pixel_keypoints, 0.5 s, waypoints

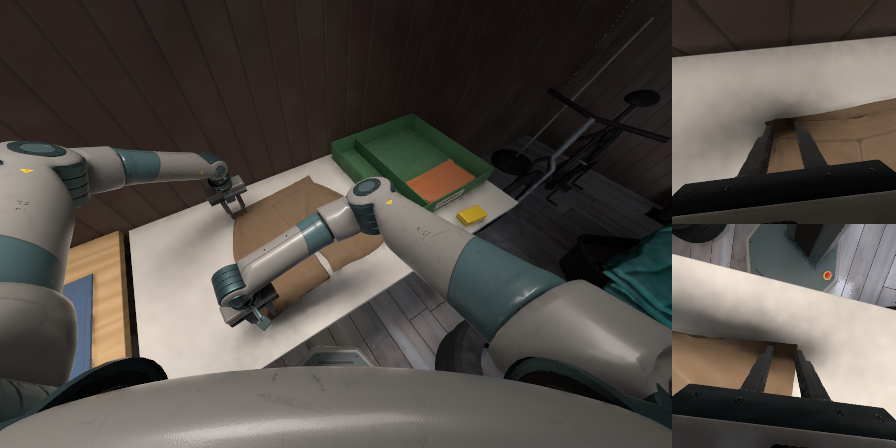R -214 277 677, 0 58 82, -81 48 -34, 40. L -394 -46 904, -6 50 86, 82 -46 33, 40. Base. Head 0 54. Camera 729, 0 -58 -82

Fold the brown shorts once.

R417618503435629497423641507 L392455503407479499397485506 B500500500
